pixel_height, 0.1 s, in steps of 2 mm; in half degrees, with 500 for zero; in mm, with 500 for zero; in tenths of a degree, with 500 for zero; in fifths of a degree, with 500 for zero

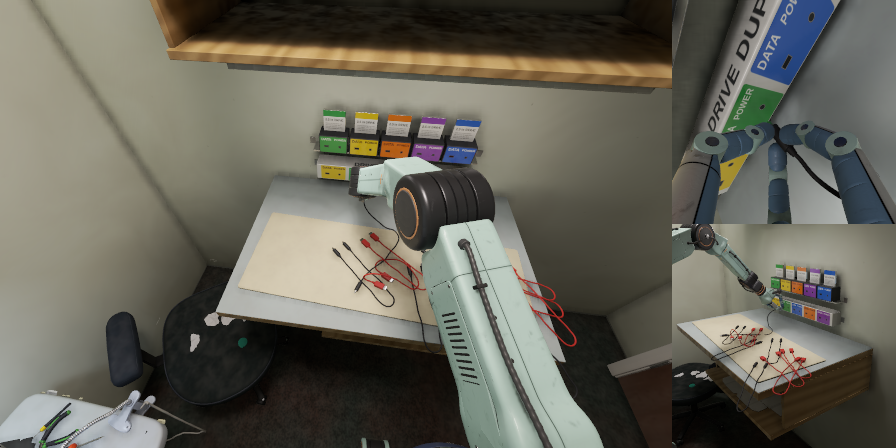R 98 643 713, 11 69 72, -10 73 -68, 11, tips 0 -19 146, 10 -1 143, -11 -1 144. Base. Head 8 50. Camera 1554, 0 77 64, 100 0 0

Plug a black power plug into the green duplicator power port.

R364183455500500500498t500500500i480498489m520498489 B500500500
